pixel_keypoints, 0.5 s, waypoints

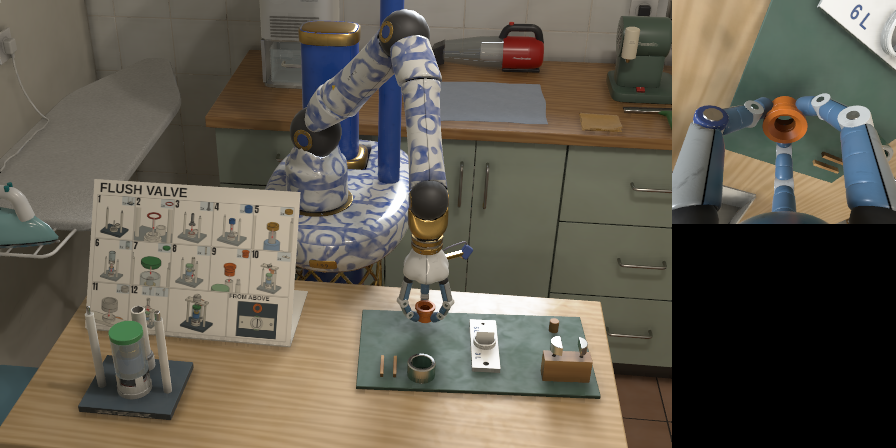R 174 173 1785, 2 87 50, -9 50 -86, 26, tips 0 -21 146, 19 11 146, -17 10 146. Base. Camera 1102, -1 -86 -51

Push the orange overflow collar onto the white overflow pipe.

R531548472531621469530633476t500527484i468483477m532480475 B500500500
